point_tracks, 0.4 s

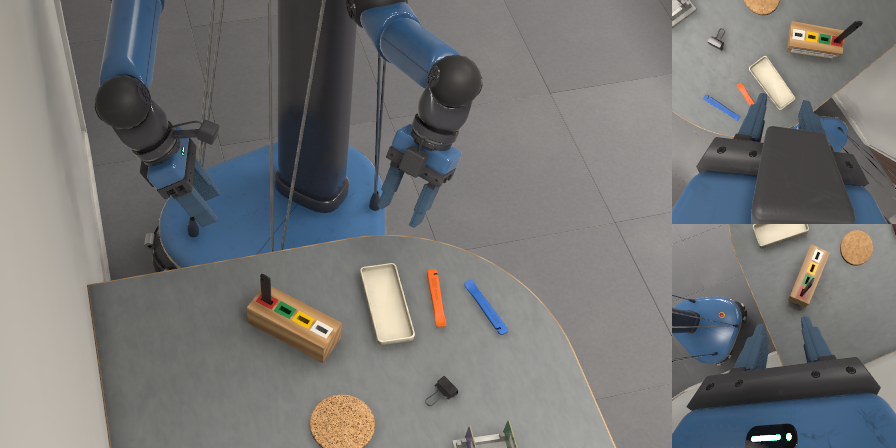R -197 -30 1712, 46 63 63, 2 70 -72, 47. L 101 -24 1721, -32 82 48, -82 -49 29, 47. Camera 1549, 4 -61 -79
0: (162.6, 150.6, 1.636)
1: (207.7, 188.3, 1.736)
2: (204.8, 218.5, 1.687)
10: (428.6, 141.0, 1.663)
11: (382.5, 196.9, 1.731)
12: (419.2, 218.2, 1.711)

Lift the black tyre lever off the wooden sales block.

0: (174.3, 164.2, 1.643)
1: (229.4, 204.1, 1.726)
2: (215.6, 235.0, 1.681)
10: (433.8, 134.8, 1.677)
11: (382.8, 191.5, 1.733)
12: (418.8, 213.6, 1.713)
